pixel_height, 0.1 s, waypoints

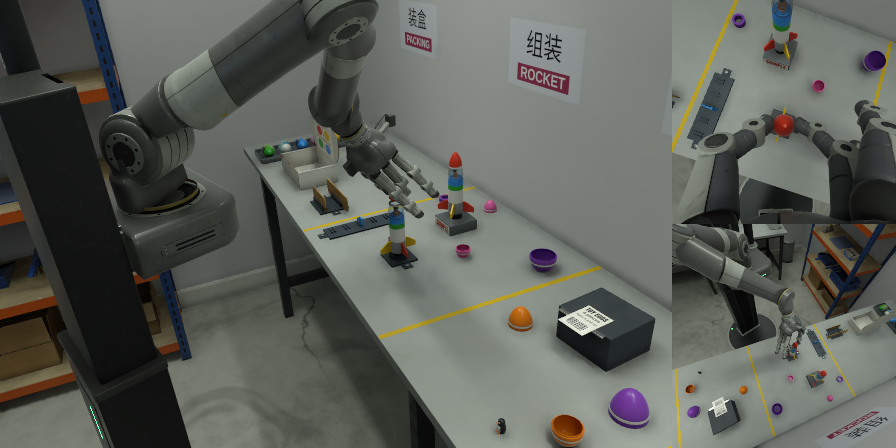R 80 558 1231, 42 87 27, 59 -3 -81, 24, tips 0 -25 176, 30 100 174, 0 22 178, -30 106 171. Camera 742, -4 46 89, 100 10 0

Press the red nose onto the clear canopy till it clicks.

R393190182501501500486t500506498m500492497r500504497
